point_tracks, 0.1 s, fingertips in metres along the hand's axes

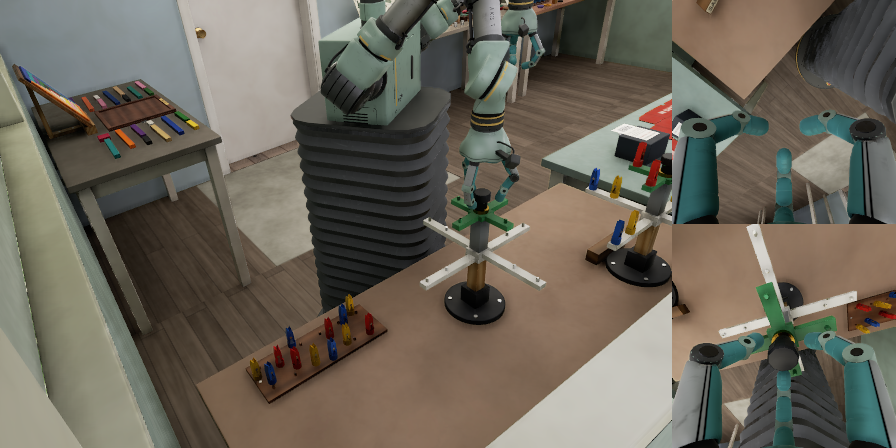R 298 -60 993, 10 83 55, -97 -4 23, 53, tips 0 -35 147, 30 17 147, -30 17 147. L 477 -418 1294, 10 83 55, -94 27 -23, 38, tips 0 27 132, 23 -13 132, -23 -13 132. Base. Camera 829, -10 -83 -55
0: (484.5, 139.7, 0.927)
1: (499.1, 194.2, 0.984)
2: (461.9, 193.3, 1.001)
3 thumb: (0.000, -0.035, 0.147)
4 index: (0.030, 0.017, 0.147)
5 middle: (-0.030, 0.017, 0.147)
10: (518.0, 19.2, 1.229)
11: (504.0, 68.8, 1.288)
12: (522.5, 64.7, 1.301)
13 thumb: (0.000, 0.027, 0.132)
14 index: (0.023, -0.013, 0.132)
15 middle: (-0.023, -0.013, 0.132)
base: (0.000, 0.000, 0.000)

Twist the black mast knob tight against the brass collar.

0: (484.3, 139.5, 0.927)
1: (495.5, 188.9, 1.002)
2: (465.2, 198.4, 0.983)
10: (518.0, 19.1, 1.229)
11: (504.1, 68.8, 1.288)
12: (522.4, 64.6, 1.301)
13 thumb: (0.000, 0.028, 0.132)
